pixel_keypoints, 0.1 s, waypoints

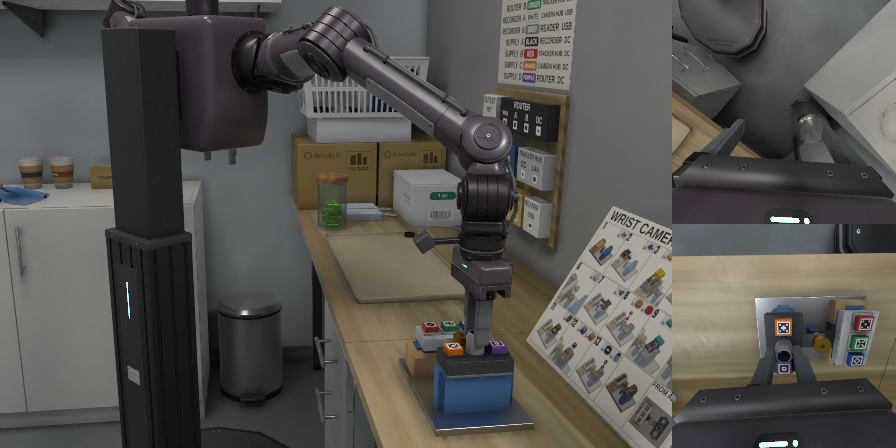R 210 163 1015, 0 97 25, -21 -24 95, 26. L -357 -201 2080, -1 97 24, -74 -17 65, 110. Base. Camera 1284, 0 -97 -24

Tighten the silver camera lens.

R643546500635667504641652497 L382342500371398500397404500 B500500500
